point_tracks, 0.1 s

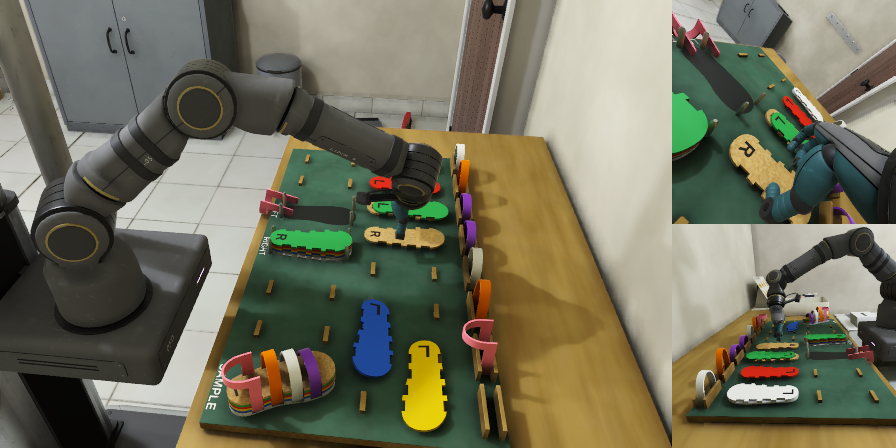R 114 5 980, -1 79 61, 11 -61 79, 30, tips 13 10 91, 13 69 92, 5 36 62. Base. Camera 650, 1 -79 -61
0: (403.4, 169.6, 0.907)
1: (397.4, 234.2, 0.960)
2: (397.8, 217.4, 1.000)
3: (0.013, 0.010, 0.091)
4: (0.013, 0.069, 0.092)
5: (0.005, 0.036, 0.062)
base: (0.000, 0.000, 0.000)

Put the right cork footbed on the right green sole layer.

0: (402.3, 175.8, 0.913)
1: (396.3, 239.8, 0.966)
2: (396.8, 222.7, 1.006)
3: (0.012, 0.009, 0.091)
